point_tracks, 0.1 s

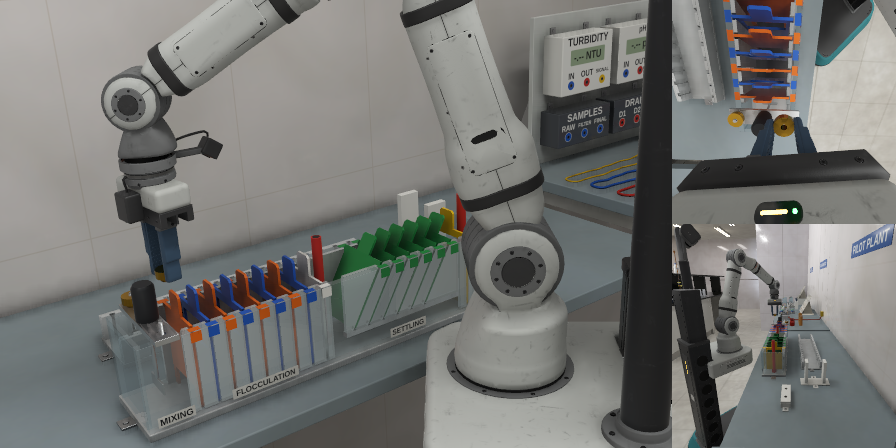R -223 57 1021, 8 93 35, 65 22 -73, 27. Base. Camera 1422, -7 -94 -35
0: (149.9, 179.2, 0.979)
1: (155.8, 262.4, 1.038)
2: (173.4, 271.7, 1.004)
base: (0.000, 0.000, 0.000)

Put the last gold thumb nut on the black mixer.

0: (141.3, 196.4, 0.965)
1: (150.9, 283.2, 1.012)
2: (160.8, 286.7, 1.000)
